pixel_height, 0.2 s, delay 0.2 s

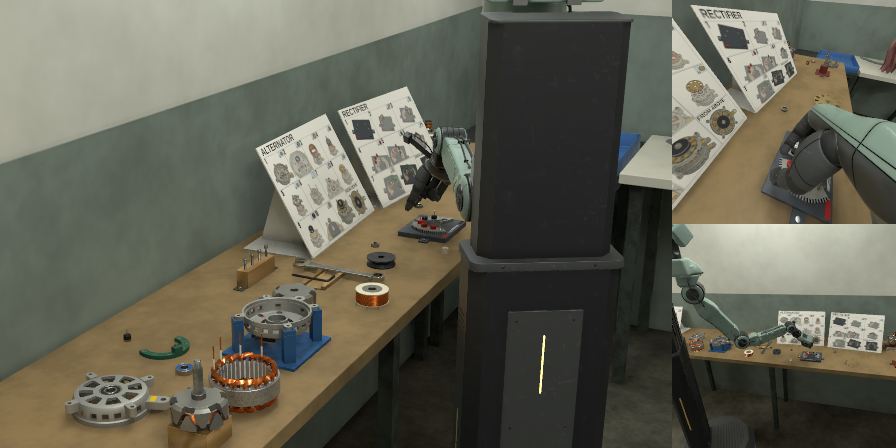R 204 799 2566, -46 88 13, 39 7 92, 14, tips 20 33 149, 20 80 150, 8 52 89, -13 49 80. Base. Camera 884, 0 32 95, 100 0 0

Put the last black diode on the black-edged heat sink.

R384206094501493501500i500500501m500500500r500500500 B500500500
